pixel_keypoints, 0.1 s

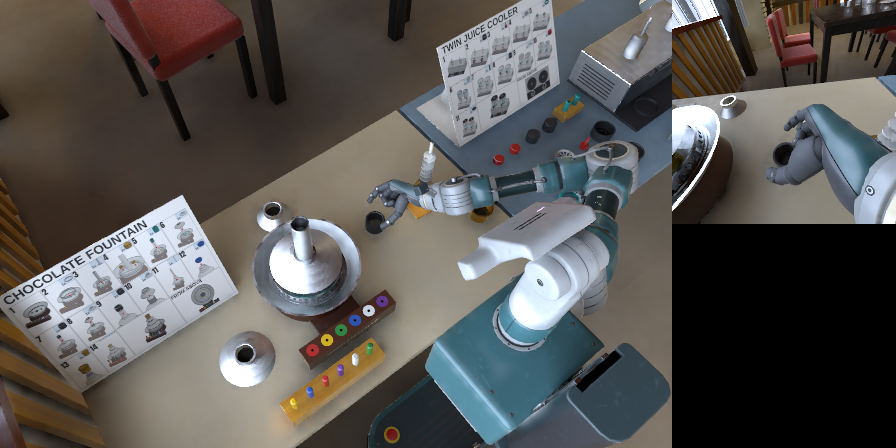R 107 -32 1344, -64 60 49, -36 -79 50, 45, tips 15 5 124, 15 88 125, 7 43 74, -10 41 66, -21 39 59. Base. Camera 1222, -3 -51 -86

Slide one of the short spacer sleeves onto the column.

R574436501547497499535464502t500500500i501500500m500500499r500500500l499501499 B500500500
